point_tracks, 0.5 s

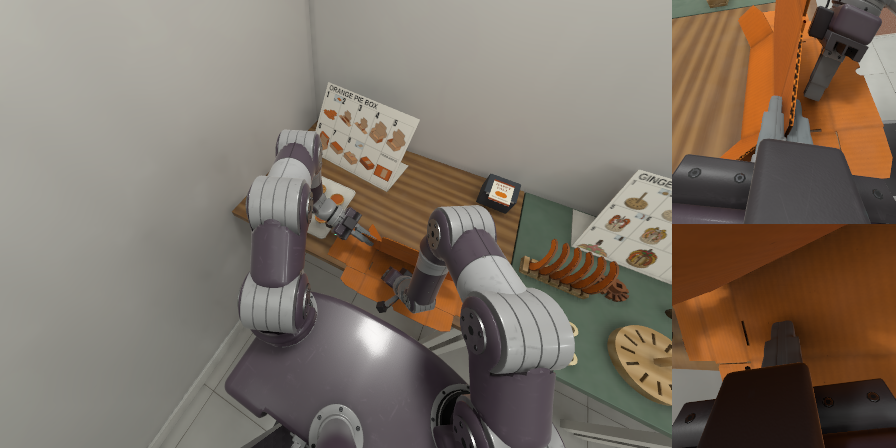R 177 173 864, -15 -7 99, 76 63 16, 0. L 112 54 830, 81 57 14, -54 82 -18, 7. Base. Camera 840, 0 -54 -84
0: (401.6, 284.9, 0.746)
1: (385.1, 272.3, 0.863)
2: (389.4, 275.8, 0.866)
10: (339.6, 218.7, 0.813)
11: (367.3, 243.1, 0.828)
12: (371.5, 236.3, 0.833)
base: (0.000, 0.000, 0.000)

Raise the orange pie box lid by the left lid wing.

0: (400.9, 285.3, 0.752)
1: (384.5, 273.4, 0.869)
2: (388.8, 276.9, 0.872)
10: (340.4, 219.1, 0.821)
11: (368.0, 242.9, 0.836)
12: (371.3, 237.8, 0.840)
